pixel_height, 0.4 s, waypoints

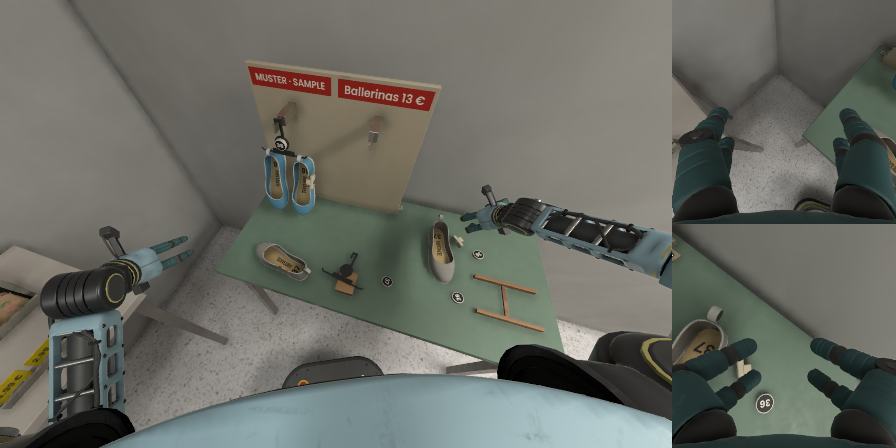R 462 569 444, 16 77 62, 90 -37 23, 48, tips 19 -32 116, 19 32 116, -19 32 116, -19 -32 115. L -435 488 255, -30 71 64, 91 0 42, 112, tips 19 66 131, 19 -66 131, -19 -66 131, -19 66 131. Base. Camera 687, 0 81 59, 100 0 0

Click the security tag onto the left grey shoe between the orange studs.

R479215117500500500499t500500500i500500500m500500500r500500500 L157255202500500500500m500500500r500500500 B500500500
